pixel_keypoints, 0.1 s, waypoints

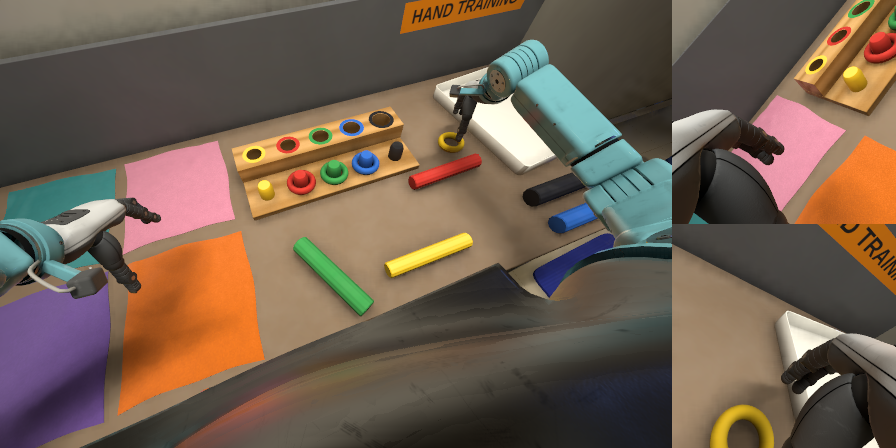R 321 -265 672, 0 49 87, 21 -85 48, 88, tips 15 -5 125, 21 98 125, 4 98 125. L -306 40 407, 0 49 87, 12 87 -48, 96, tips 15 12 123, 21 -106 124, 4 -106 125. Base. Head -22 61. Camera 1338, 0 -49 -87

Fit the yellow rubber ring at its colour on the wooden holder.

R636310575616389570616351559t500500500i500500500m500501500 L240475500i500500500 B500500500
